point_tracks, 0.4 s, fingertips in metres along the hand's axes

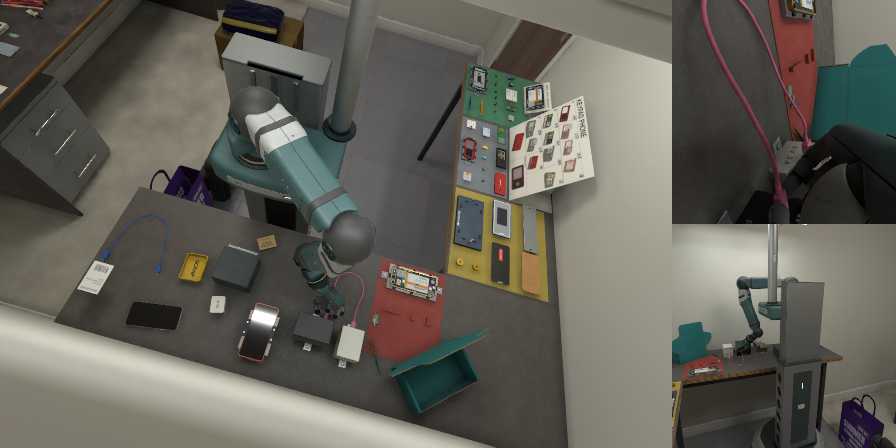R -32 297 1039, -28 87 40, 96 29 4, 2, tips 18 35 107, 18 58 108, 7 45 63. Base. Camera 1102, 14 -43 -89
0: (335.7, 286.6, 0.991)
1: (321.8, 315.5, 1.039)
2: (328.3, 317.4, 1.040)
3 thumb: (0.018, 0.035, 0.107)
4 index: (0.018, 0.058, 0.108)
5 middle: (0.007, 0.045, 0.063)
base: (0.000, 0.000, 0.000)

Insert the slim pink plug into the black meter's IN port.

0: (336.0, 288.0, 0.990)
1: (322.4, 316.9, 1.038)
2: (328.4, 318.6, 1.039)
3 thumb: (0.020, 0.056, 0.093)
4 index: (0.024, 0.036, 0.091)
